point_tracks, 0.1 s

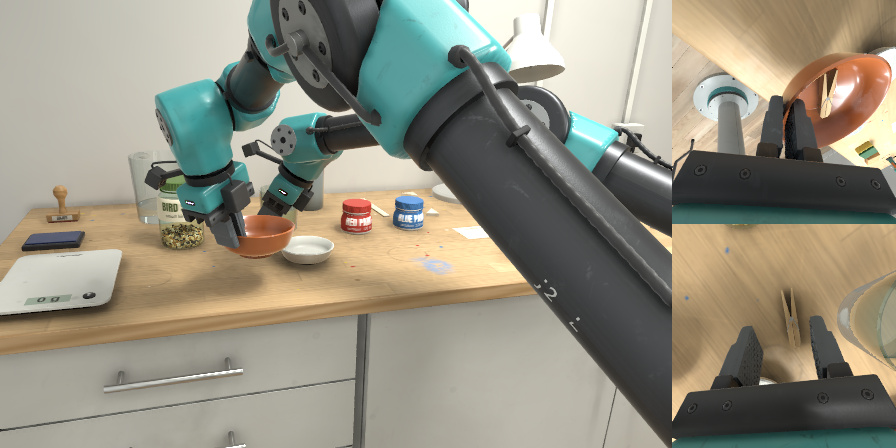R -131 -10 1039, -53 74 41, 18 -38 91, 49. L -158 17 802, 16 82 54, 52 -54 66, 7. Camera 383, 2 -95 -32
0: (297.9, 168.8, 0.990)
1: (261.6, 224.4, 1.008)
2: (272.2, 211.2, 1.070)
10: (206.2, 163.2, 0.737)
11: (235.3, 229.3, 0.811)
12: (223.4, 239.4, 0.793)

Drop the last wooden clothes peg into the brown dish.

0: (289.1, 182.0, 1.001)
1: (254.0, 237.2, 1.018)
2: (264.8, 223.5, 1.081)
10: (206.1, 162.8, 0.737)
11: (234.0, 230.0, 0.809)
12: (225.0, 237.7, 0.795)
